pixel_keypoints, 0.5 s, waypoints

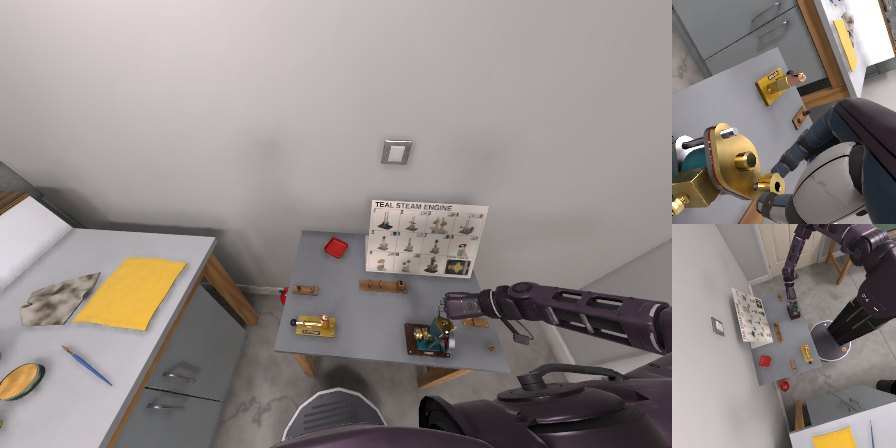R 303 246 624, -6 38 92, -100 5 -8, 6, tips 12 25 104, 13 51 106, 6 38 52, -8 36 47, -18 35 43. Base. Camera 829, 0 -66 -75

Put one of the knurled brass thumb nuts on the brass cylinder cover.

R632629505609630503603630505t501516495i503484494m500500500r500499501l500500500 B500500500
